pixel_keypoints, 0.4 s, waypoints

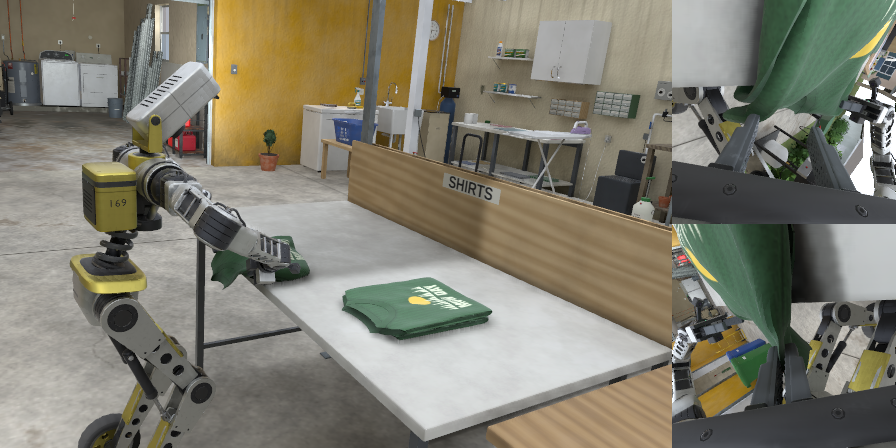R -250 139 1725, -47 27 84, 9 96 -25, 5. L -398 67 1973, 39 73 -56, 43 -68 -59, 50. Base. Camera 1465, 8 -96 -27

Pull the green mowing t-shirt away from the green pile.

R430556500415560501415577499 L373490499385517499379538499 B500500500
